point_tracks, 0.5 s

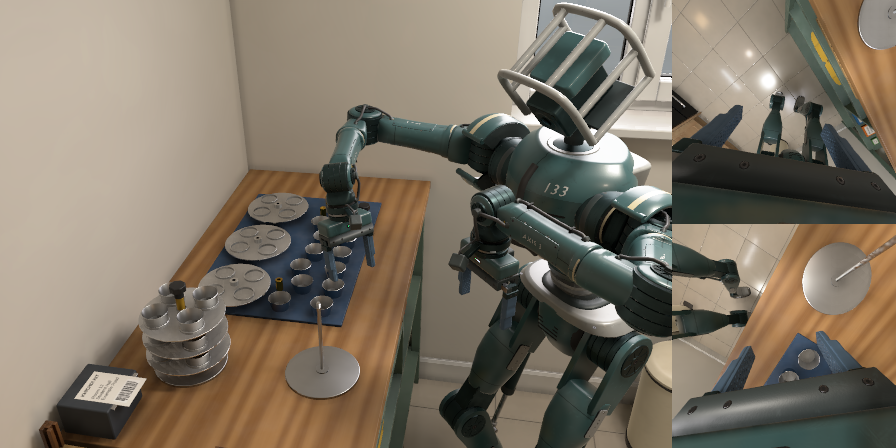R 36 97 1513, 16 93 33, -85 30 -44, 86. L 274 148 1272, 4 86 51, -46 -44 77, 110. Base. Camera 1021, -4 -86 -51
0: (342.8, 216.0, 1.474)
1: (371.2, 259.3, 1.536)
2: (330.6, 275.1, 1.490)
10: (488.5, 248.9, 1.210)
11: (462.2, 285.5, 1.322)
12: (506.3, 323.0, 1.221)
base: (0.000, 0.000, 0.000)

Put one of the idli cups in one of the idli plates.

0: (340.3, 226.9, 1.541)
1: (350.1, 282.7, 1.547)
2: (316.7, 274.2, 1.580)
10: (488.4, 248.7, 1.210)
11: (462.1, 285.3, 1.322)
12: (506.3, 322.8, 1.221)
